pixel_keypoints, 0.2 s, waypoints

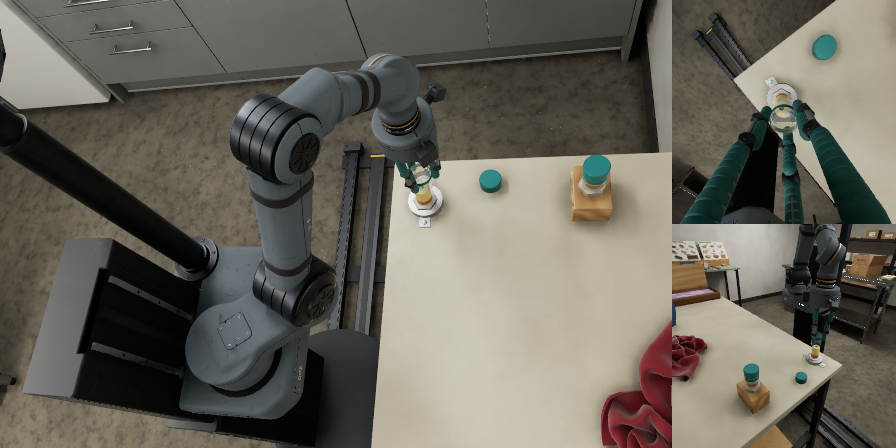R 161 -94 1116, 28 38 88, 96 -15 -24, 40. Base. Camera 1116, -28 -39 -88

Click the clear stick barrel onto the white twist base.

R570382507567432505593425508
